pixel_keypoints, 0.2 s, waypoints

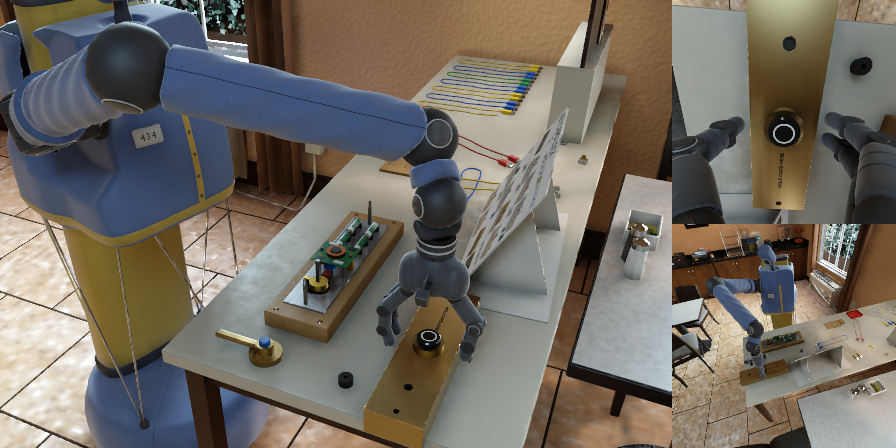R 154 193 1119, 1 85 52, -91 -21 36, 104, tips 0 -64 176, 15 63 178, -15 63 178. Base. Camera 816, -1 -85 -52

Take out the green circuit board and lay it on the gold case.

R597567488630671488555640490t500499500i500500500m500501500 B500500500
